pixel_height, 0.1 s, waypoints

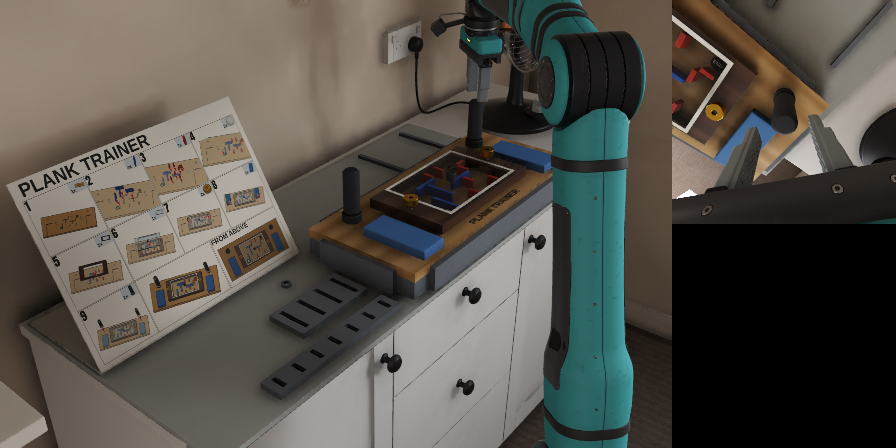R 270 606 1564, 0 100 0, -21 0 98, 50. Camera 792, -1 50 86, 100 3 0

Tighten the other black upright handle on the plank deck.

R475069237500500500530
